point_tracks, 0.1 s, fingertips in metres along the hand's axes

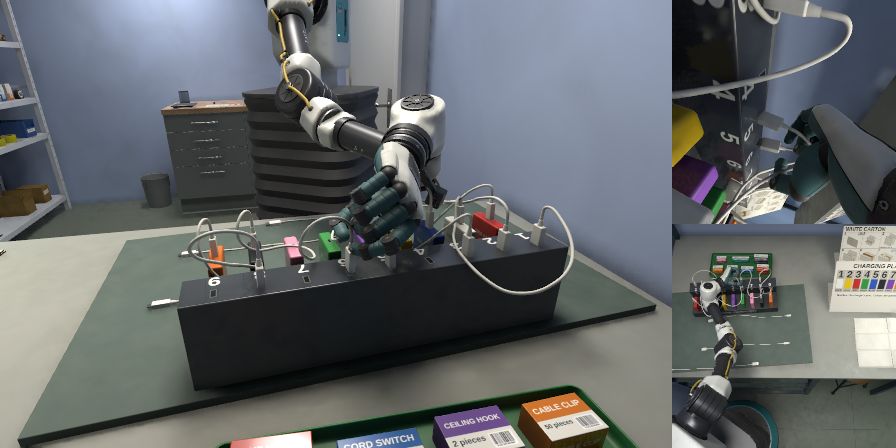R 5 25 429, -80 58 -14, 39 33 -86, 12, tips 17 28 107, 17 66 108, 6 44 74, -10 40 66, -21 39 60. Base. Camera 347, -2 -92 -39
0: (423.9, 183.0, 0.446)
1: (333.9, 240.2, 0.443)
2: (345.6, 251.3, 0.415)
3 thumb: (0.017, 0.028, 0.107)
4 index: (0.017, 0.066, 0.108)
5 middle: (0.006, 0.044, 0.074)
6 ring: (-0.010, 0.040, 0.066)
7 little: (-0.021, 0.039, 0.060)
base: (0.000, 0.000, 0.000)

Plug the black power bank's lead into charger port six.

0: (423.9, 183.0, 0.446)
1: (334.1, 240.5, 0.442)
2: (345.5, 251.3, 0.416)
3 thumb: (0.017, 0.030, 0.106)
4 index: (0.017, 0.063, 0.108)
7 little: (-0.021, 0.039, 0.059)
